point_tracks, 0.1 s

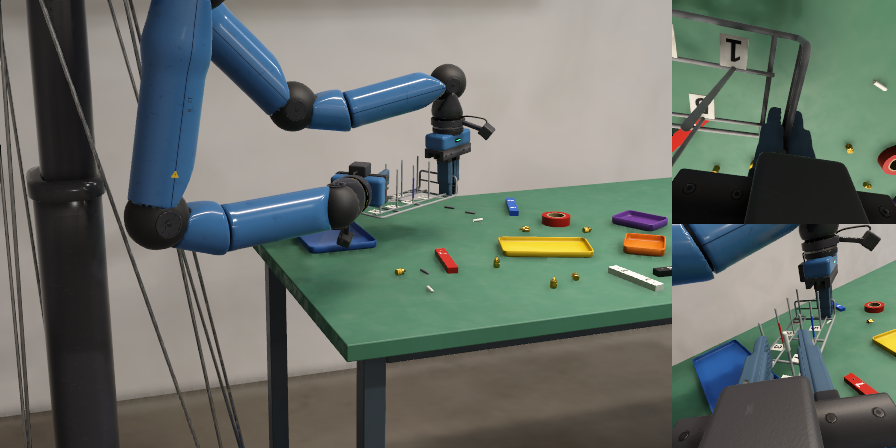R 73 -88 1870, 32 -26 91, 95 9 -31, 28. L 234 -73 2082, 4 95 31, 68 -25 69, 8. Base. Camera 612, 0 -96 -28
0: (354.7, 190.9, 1.760)
1: (361.8, 175.0, 1.877)
2: (386.4, 177.0, 1.862)
10: (447.0, 131.7, 2.045)
11: (451.4, 186.4, 2.092)
12: (443.2, 189.5, 2.073)
base: (0.000, 0.000, 0.000)

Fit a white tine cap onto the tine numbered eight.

0: (360.7, 191.4, 1.722)
1: (367.5, 174.7, 1.838)
2: (392.7, 176.6, 1.823)
10: (440.5, 131.7, 2.053)
11: (443.7, 186.6, 2.097)
12: (438.1, 188.9, 2.083)
